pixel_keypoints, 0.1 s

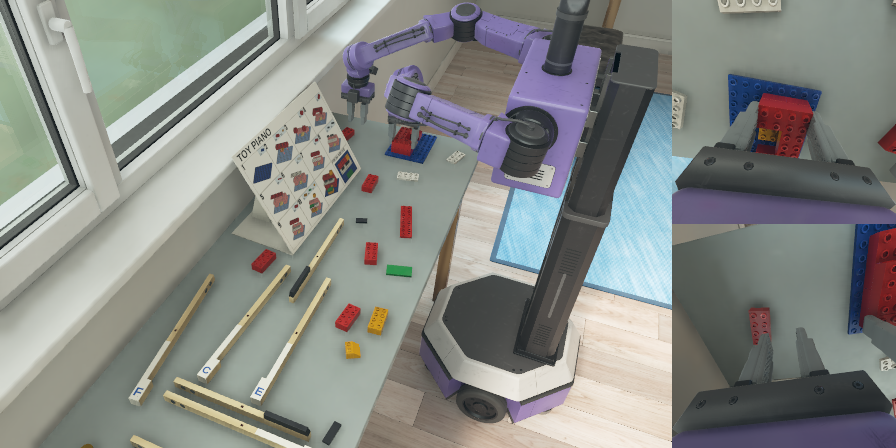R 69 -340 1820, 1 75 66, 92 26 -30, 32. L 211 -261 1784, 1 75 66, -92 -26 30, 62. Base. Camera 1763, -1 -75 -66

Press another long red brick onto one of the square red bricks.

R521290501513339501528343501 L567332506554378505576386507 B500500500
